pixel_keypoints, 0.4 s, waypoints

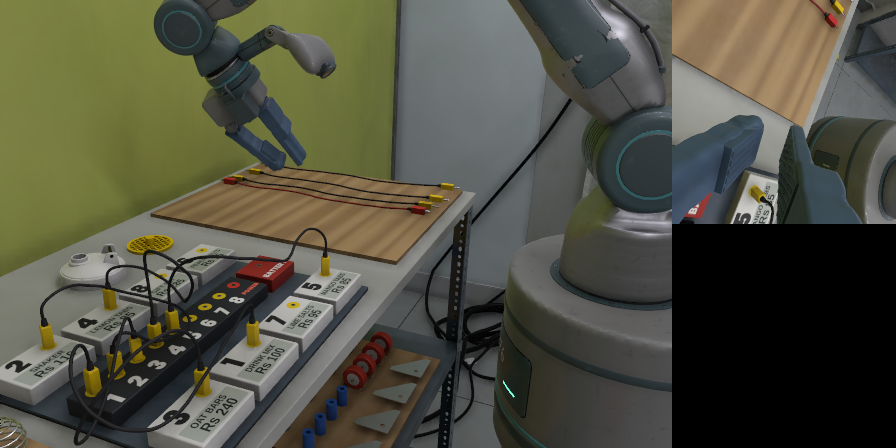R -64 -105 944, 53 67 52, 84 -35 -41, 18. Base. Camera 1283, 0 -93 -36

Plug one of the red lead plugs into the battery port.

R442335602492404591505395578 B500500500
